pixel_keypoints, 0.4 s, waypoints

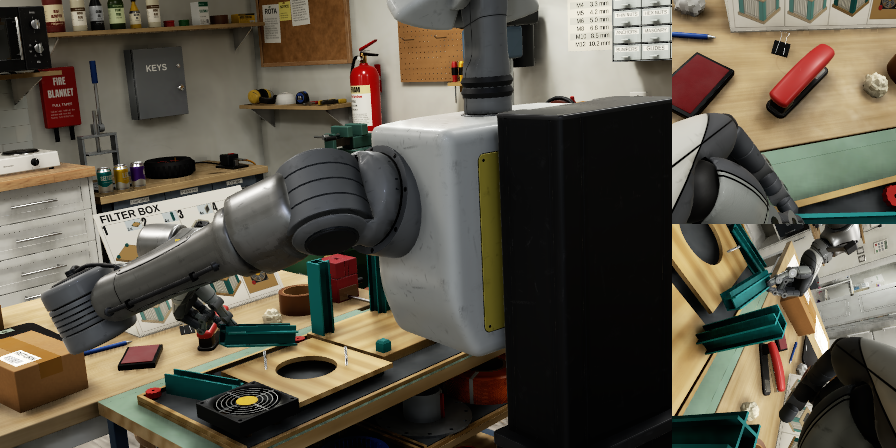R 93 6 1869, -27 73 63, -86 12 -50, 25, tips 14 22 134, 16 80 135, 7 47 80, -11 43 71. L -205 194 1663, 74 63 25, 55 -36 -75, 0, tips 17 -44 134, 18 -58 134, 7 -49 67, -11 -46 60. Base. Camera 617, -7 -98 -21

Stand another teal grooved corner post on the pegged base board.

R559440500552501501532505499t500500500i500500500m500500500r500500499 L362571512408635502404638503t505469485i505526486m500500500r500501501
